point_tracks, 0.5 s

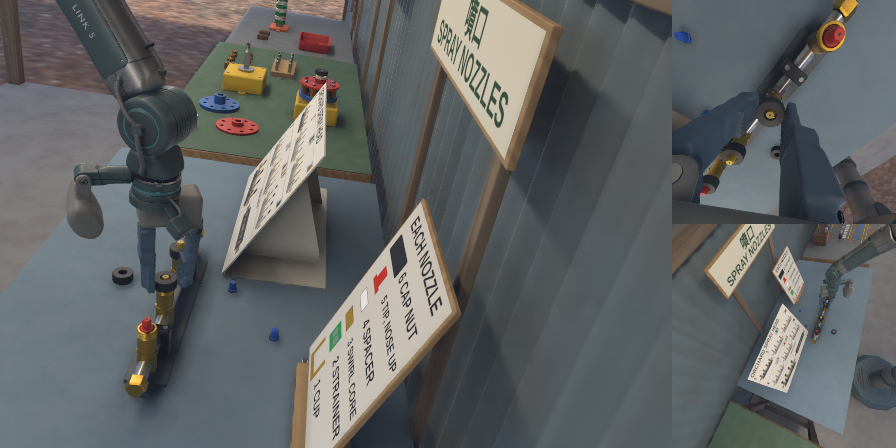R -266 82 866, -17 86 48, -91 5 -41, 32. Base. Camera 1460, 16 -86 -48
0: (155.0, 207.8, 0.808)
1: (171.2, 277.6, 0.877)
2: (134.2, 280.8, 0.855)
base: (0.000, 0.000, 0.000)

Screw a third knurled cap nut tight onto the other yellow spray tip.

0: (155.9, 209.1, 0.803)
1: (167.2, 278.3, 0.872)
2: (140.6, 284.2, 0.849)
